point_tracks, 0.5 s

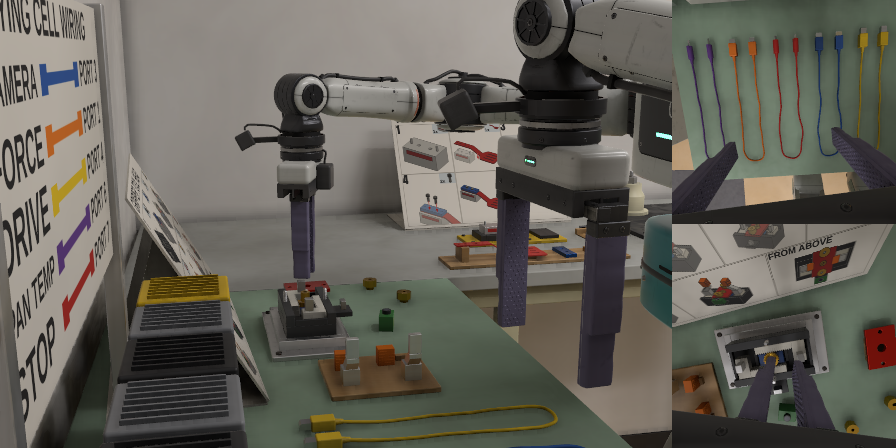R -48 66 1194, 1 98 21, 17 -21 96, 24. L 180 96 663, 1 98 22, -24 -21 95, 128. Base. Camera 420, -2 -98 -21
0: (301.6, 188.3, 1.169)
1: (300.3, 270.2, 1.173)
2: (306.2, 262.6, 1.215)
10: (555.0, 197.5, 0.637)
11: (508.5, 310.1, 0.733)
12: (597.6, 371.4, 0.593)
base: (0.000, 0.000, 0.000)

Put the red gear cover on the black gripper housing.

0: (302.3, 173.6, 1.294)
1: (277.0, 249.9, 1.286)
2: (329.3, 239.5, 1.353)
10: (554.9, 197.3, 0.637)
11: (508.5, 310.0, 0.733)
12: (597.5, 371.3, 0.593)
